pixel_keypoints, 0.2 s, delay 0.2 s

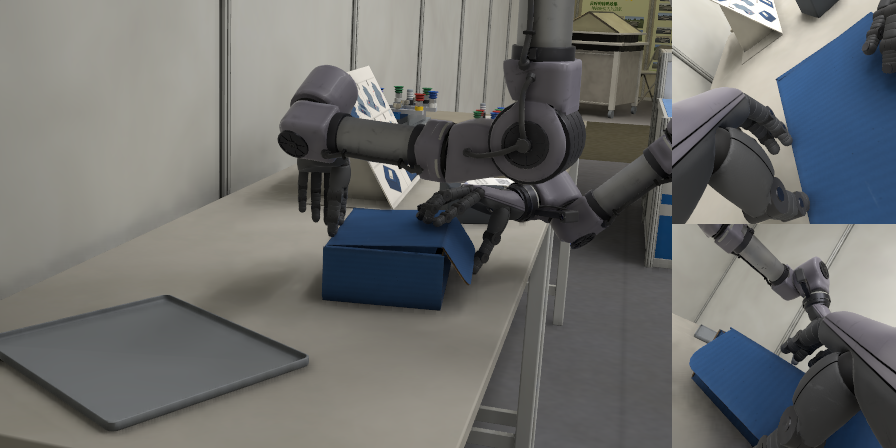R 183 29 1387, -62 74 -26, -60 -66 -46, 96, tips 14 -10 123, 26 104 125, 5 106 125, -16 106 122, -39 100 104. L -3 -4 1371, -4 97 24, -3 24 -97, 50, tips 14 -14 125, 23 -80 126, 5 -80 125, -14 -79 122, -35 -80 109. Base. Camera 1242, 3 -97 -24

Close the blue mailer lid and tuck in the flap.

R661440500637561500596487499t499502500i500502499m500500500r500500500l499501499 L501385500498510501499495498t502497500i500500499m500501500r500500500l500500500 B500500500
